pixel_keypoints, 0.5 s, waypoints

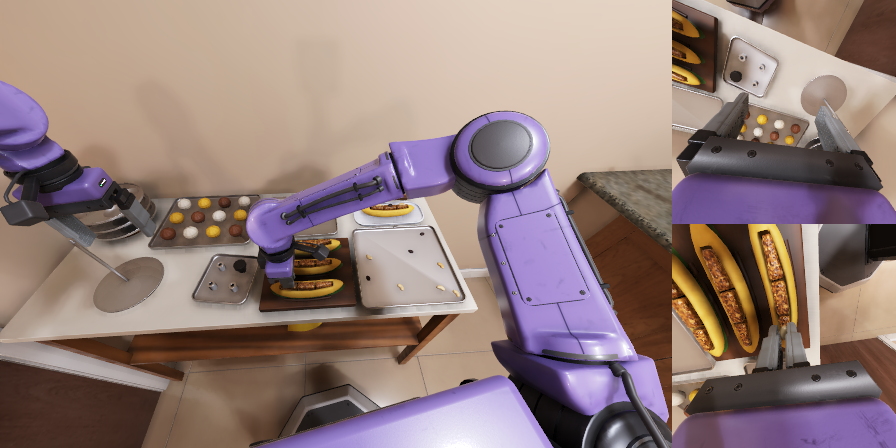R -116 136 553, -1 67 74, 7 74 -67, 11. L -407 16 422, 0 67 74, -98 16 -15, 94. Base. Camera 590, 0 -67 -74

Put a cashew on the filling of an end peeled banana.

R444543517452578510452591519 L224433500 B500500500
